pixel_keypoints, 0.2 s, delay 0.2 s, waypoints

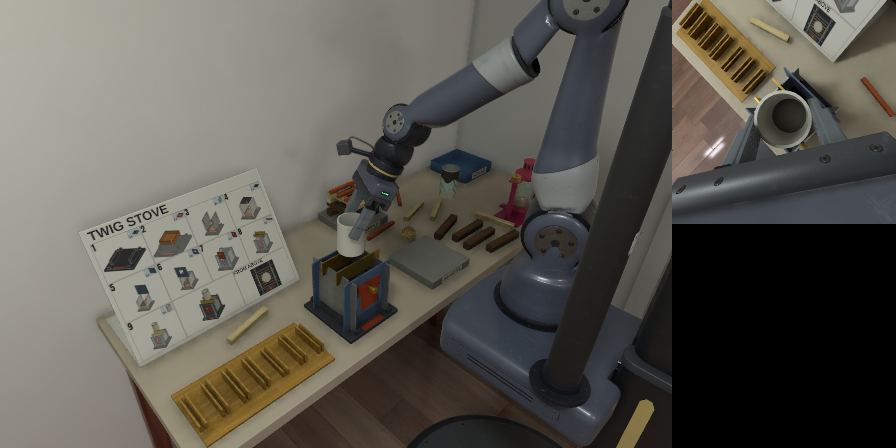R 31 1 966, -44 80 40, -21 -53 82, 56. Base. Camera 748, -1 -84 -54

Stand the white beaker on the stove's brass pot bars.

R543430504519519507510491501 B501500500
